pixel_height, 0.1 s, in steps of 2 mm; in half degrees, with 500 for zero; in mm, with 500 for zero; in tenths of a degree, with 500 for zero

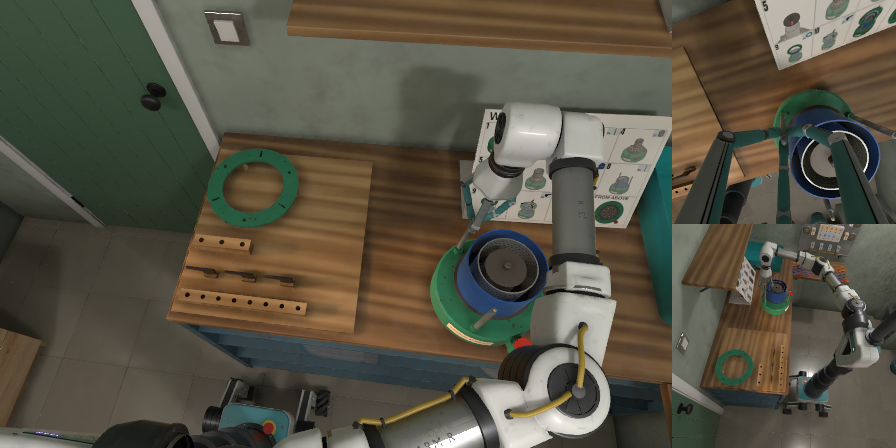R 260 802 405, 0 100 0, 57 0 -82, 7, tips 0 -10 199, 8 5 200, -9 5 199. Base. Camera 1893, -4 89 45, 100 4 0

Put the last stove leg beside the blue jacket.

R473222540500500500493t500509497i487492494m512493495 B500500500
